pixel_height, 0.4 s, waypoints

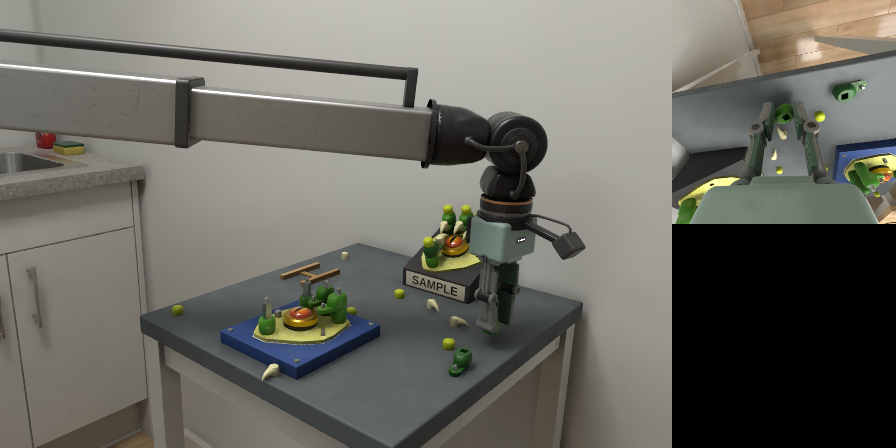R 214 325 739, 0 100 0, -77 0 -64, 25. Base. Camera 366, 0 27 96, 100 -1 0

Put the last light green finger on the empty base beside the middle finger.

R446288072500418500490 B500500500
